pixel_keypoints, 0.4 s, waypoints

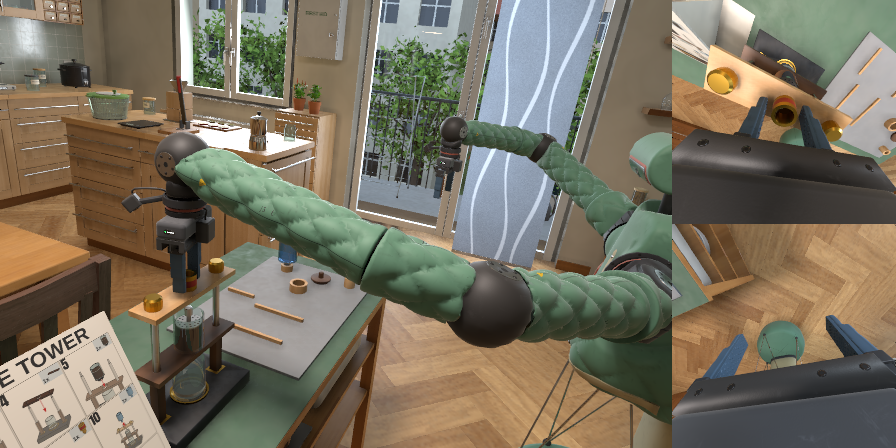R 365 -113 1553, -9 93 35, 51 -26 82, 110. L -259 94 788, -10 93 34, 14 -33 93, 46. Base. Camera 660, 10 -93 -35

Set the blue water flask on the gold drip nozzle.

R611398500599455500611444500 L360434521368522520353543521 B500500500
